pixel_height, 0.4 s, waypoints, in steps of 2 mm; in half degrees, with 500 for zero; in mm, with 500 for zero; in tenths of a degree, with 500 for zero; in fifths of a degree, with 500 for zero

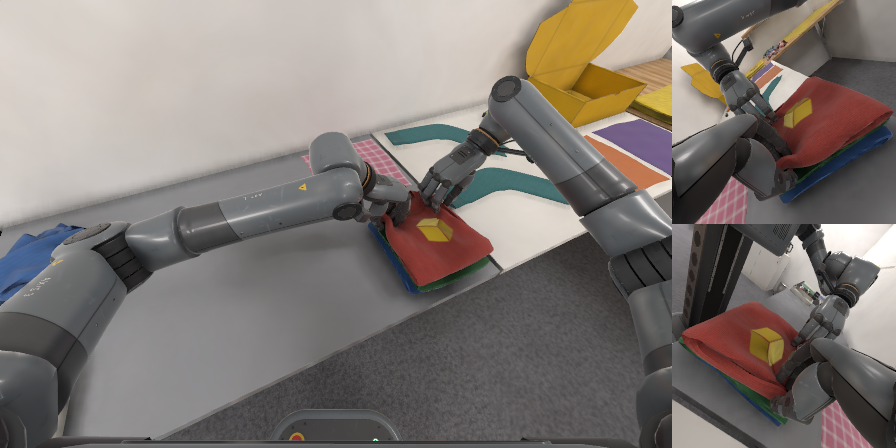R 243 448 438, -7 100 -4, -90 -8 -42, 20, tips 17 27 124, 25 64 124, 6 63 124, -14 63 121. L 112 447 382, 7 100 3, -91 8 -40, 18, tips 17 -29 123, 25 -64 125, 6 -63 124, -14 -63 121. Base. Head 0 50. Camera 1294, 0 77 64, 100 0 0

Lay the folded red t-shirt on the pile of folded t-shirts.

R443202423501500497515t500496500i501510500m500509501r499507500 L383222423498500503517t500507500i501492500m500490500r499493500
